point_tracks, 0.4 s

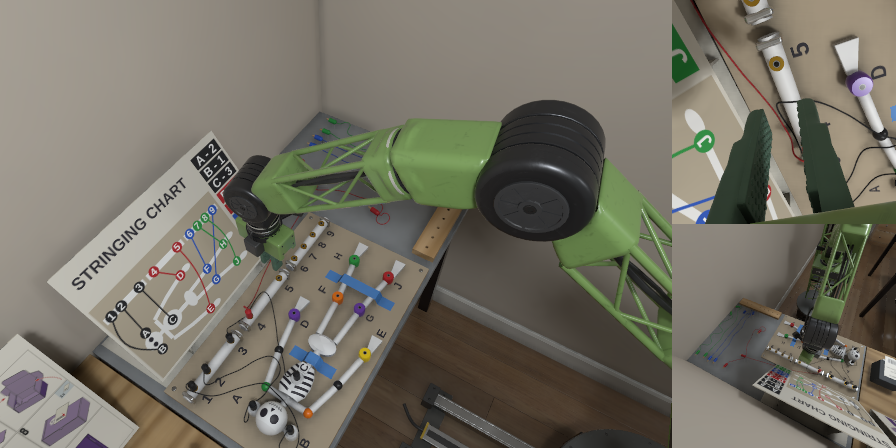R -136 85 1016, 0 60 80, 81 47 -35, 21. Base. Camera 979, 0 -60 -80
0: (264.4, 229.6, 0.920)
1: (263.9, 258.2, 1.023)
2: (278.6, 267.7, 1.009)
base: (0.000, 0.000, 0.000)

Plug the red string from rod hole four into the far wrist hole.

0: (288.0, 194.7, 0.954)
1: (290.3, 216.4, 1.068)
2: (306.9, 222.4, 1.058)
